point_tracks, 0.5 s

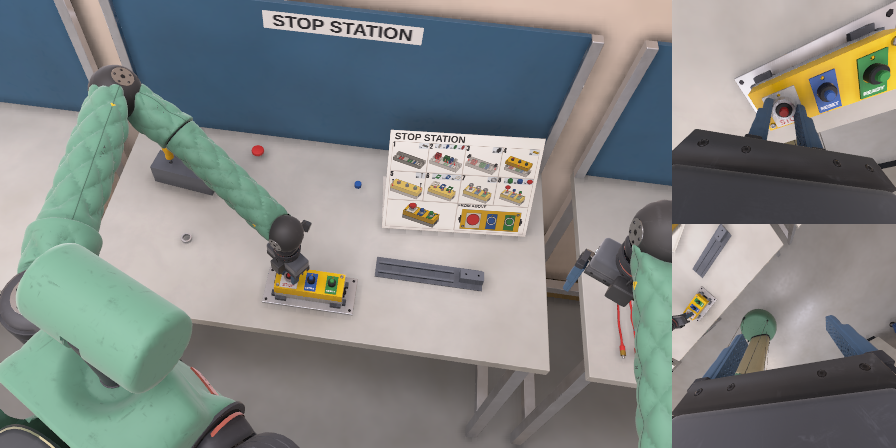R 427 126 973, -2 55 84, 80 51 -31, 110. L -123 136 1633, -2 54 84, 71 60 -37, 31. Base. Camera 1525, 2 -54 -84
0: (636.9, 265.3, 0.872)
1: (566.5, 280.3, 0.993)
2: (643.7, 325.1, 0.952)
10: (286.4, 251.3, 1.532)
11: (295.1, 280.1, 1.624)
12: (282.2, 268.1, 1.643)
base: (0.000, 0.000, 0.000)

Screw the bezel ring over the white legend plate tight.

0: (636.9, 265.3, 0.872)
1: (566.5, 280.3, 0.993)
2: (643.7, 325.0, 0.952)
10: (286.4, 251.0, 1.532)
11: (286.7, 284.3, 1.615)
12: (290.5, 263.8, 1.649)
